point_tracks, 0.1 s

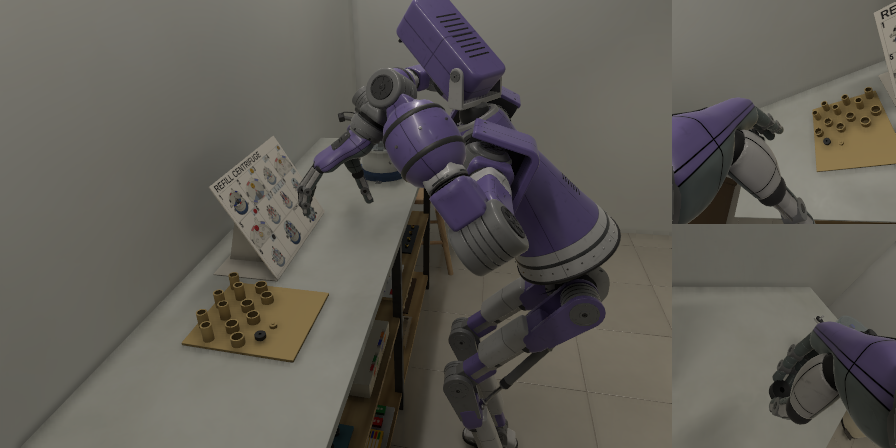R 67 -227 1663, 7 89 45, -24 -42 87, 18, tips 14 29 124, 24 61 126, 6 62 125, -10 43 56. L 3 -43 948, 7 89 45, 99 -12 7, 96, tips 15 12 123, 21 -106 124, 4 -106 125, -13 -107 122. Base. Camera 731, -7 -89 -45
0: (353.2, 117.8, 1.609)
1: (356.9, 155.5, 1.646)
2: (353.8, 152.0, 1.679)
3: (0.014, 0.029, 0.124)
4: (0.024, 0.061, 0.126)
5: (0.006, 0.062, 0.125)
6: (-0.010, 0.043, 0.056)
10: (331.7, 138.3, 0.894)
11: (367.2, 196.6, 0.952)
12: (305.8, 203.7, 0.944)
13: (0.015, 0.012, 0.123)
14: (0.021, -0.106, 0.124)
15: (0.004, -0.106, 0.125)
16: (-0.013, -0.107, 0.122)
base: (0.000, 0.000, 0.000)

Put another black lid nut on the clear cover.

0: (360.2, 110.3, 1.642)
1: (363.1, 146.8, 1.686)
2: (360.9, 144.8, 1.706)
3: (0.016, 0.045, 0.119)
4: (0.022, 0.051, 0.122)
5: (0.006, 0.056, 0.123)
6: (-0.010, 0.042, 0.056)
10: (331.6, 138.3, 0.894)
11: (367.1, 196.6, 0.953)
12: (305.7, 203.7, 0.945)
